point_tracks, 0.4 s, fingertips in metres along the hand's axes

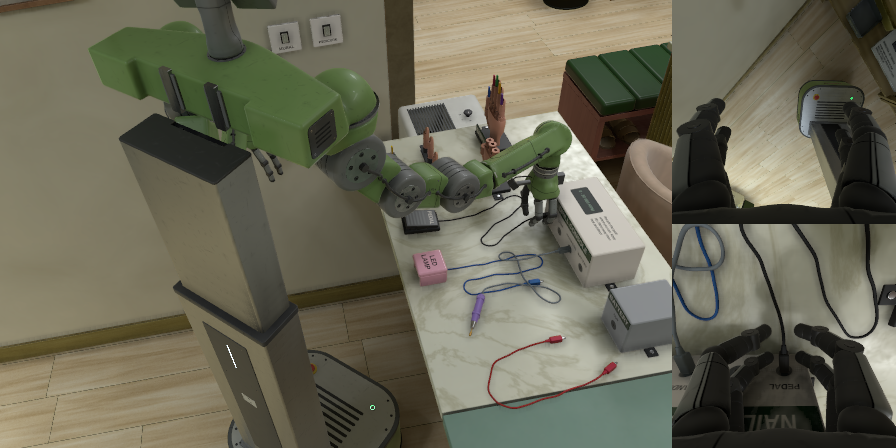R 529 -23 1632, 7 72 69, -15 -68 72, 24, tips 18 -21 146, 18 19 146, -18 21 147, -18 -21 147. L -234 -170 1824, 11 71 70, 79 36 -49, 126, tips 18 74 147, 18 -74 147, -18 -74 147, -18 74 147. Base. Camera 1227, -11 -71 -70
0: (542.1, 179.7, 1.549)
1: (538.0, 220.0, 1.616)
2: (531.6, 208.8, 1.648)
3 thumb: (0.018, -0.021, 0.146)
4 index: (0.018, 0.019, 0.146)
5 middle: (-0.018, 0.021, 0.147)
6 ring: (-0.018, -0.021, 0.147)
10: (247.6, 132.4, 1.740)
11: (274.4, 173.3, 1.788)
12: (238.3, 157.8, 1.860)
13 thumb: (0.018, 0.074, 0.147)
14 index: (0.018, -0.074, 0.147)
15 middle: (-0.018, -0.074, 0.147)
16 ring: (-0.018, 0.074, 0.147)
base: (0.000, 0.000, 0.000)

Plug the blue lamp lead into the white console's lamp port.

0: (538.4, 175.9, 1.537)
1: (534.7, 217.0, 1.604)
2: (528.0, 205.2, 1.637)
3 thumb: (0.018, -0.022, 0.146)
4 index: (0.018, 0.021, 0.147)
5 middle: (-0.018, 0.021, 0.146)
6 ring: (-0.018, -0.021, 0.146)
10: (247.7, 132.4, 1.740)
11: (274.5, 173.3, 1.788)
12: (238.3, 157.8, 1.860)
